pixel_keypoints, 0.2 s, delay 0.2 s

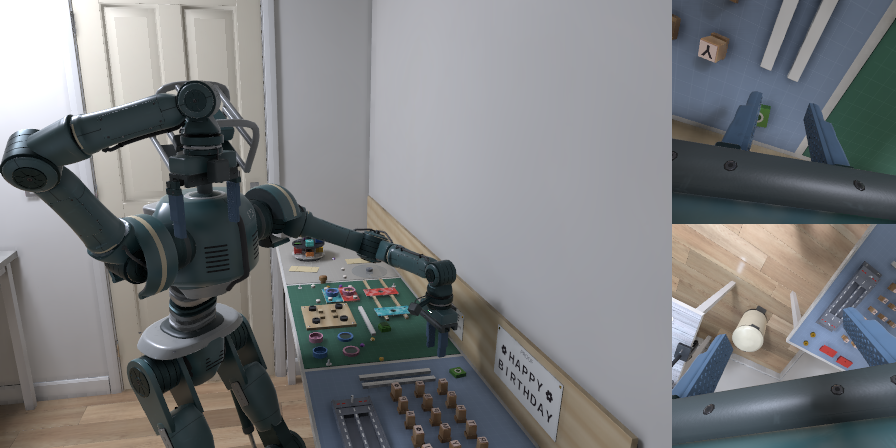R -223 -3 874, 0 96 27, 57 -23 79, 110. L 262 323 1311, 0 96 28, -35 -26 90, 43. Base. Camera 1551, 0 -96 -27

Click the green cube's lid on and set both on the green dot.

R367394499 L613623499
